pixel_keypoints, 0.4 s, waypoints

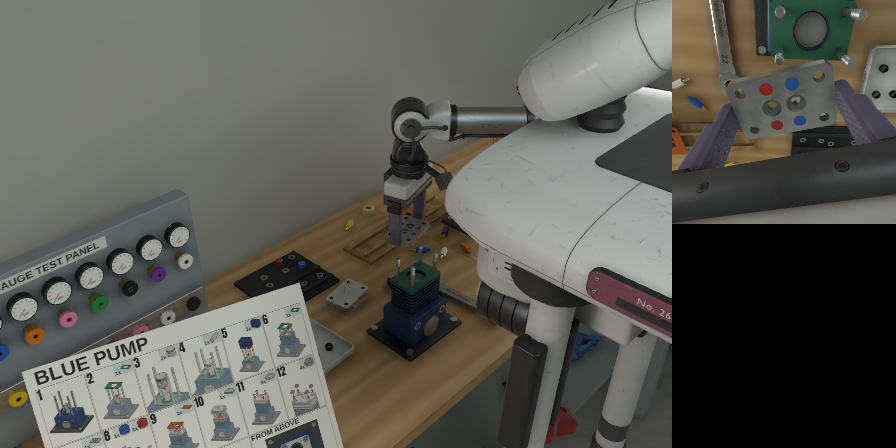R 138 5 1307, 4 84 54, -53 48 -70, 86. Base. Camera 1751, -3 -84 -54

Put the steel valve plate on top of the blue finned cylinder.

R582446467596513462562546475 B500500500
